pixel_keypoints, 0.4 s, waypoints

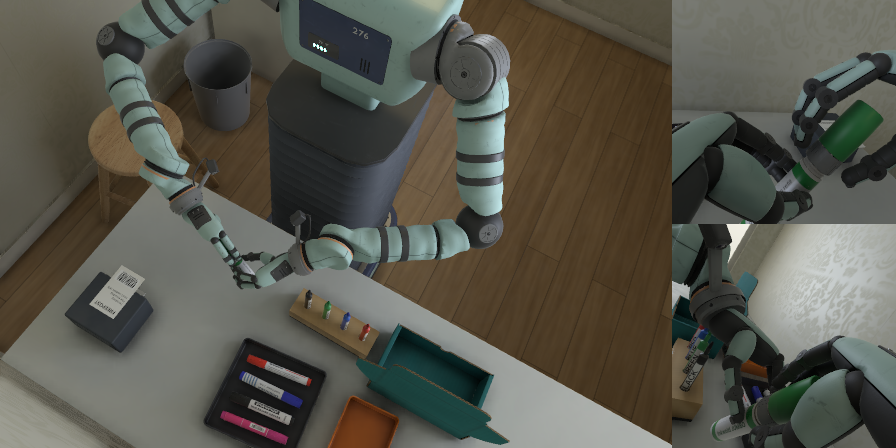R -206 53 1085, 36 64 68, 44 52 -73, 36, tips 13 15 104, 18 64 106, 4 63 105. L -190 82 1108, -78 -16 60, 49 -76 43, 16, tips 13 -24 104, 17 -52 106, 4 -53 105. Base. Camera 1181, 9 -45 -89

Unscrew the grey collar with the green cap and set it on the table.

R363478500398522498393555501t500500500m500500500 L448579500408553497402565503t503481493i500516494m500504499 B500500500
